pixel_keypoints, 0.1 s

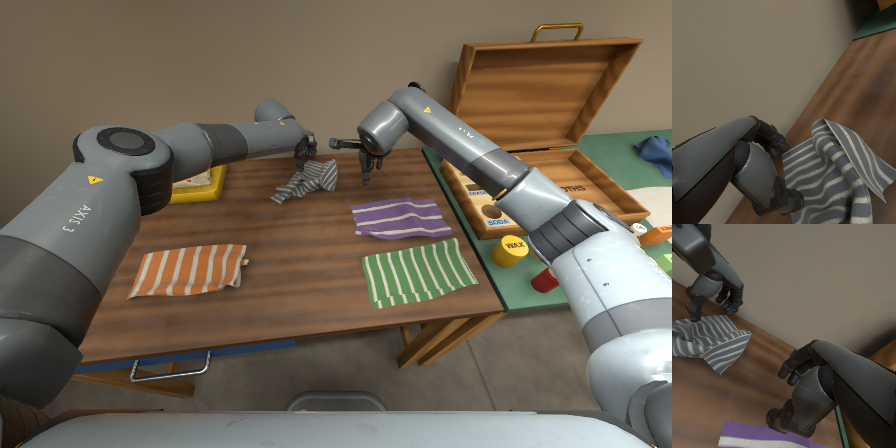R 83 -141 697, 0 61 79, 14 -78 60, 44, tips 17 16 123, 26 77 124, 6 77 124, -15 77 121. L -95 -202 814, 0 61 79, -32 75 -58, 58, tips 16 -10 124, 27 -83 125, 6 -84 124, -16 -84 121. Base. Head 0 52. Camera 1415, 0 -62 -79

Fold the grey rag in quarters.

R534363500528431503530411496t500500500i500500500m500500500r500500500 L466357515463420511476396515t500500500i500500500m500500500r500501500 B500500500 E501500
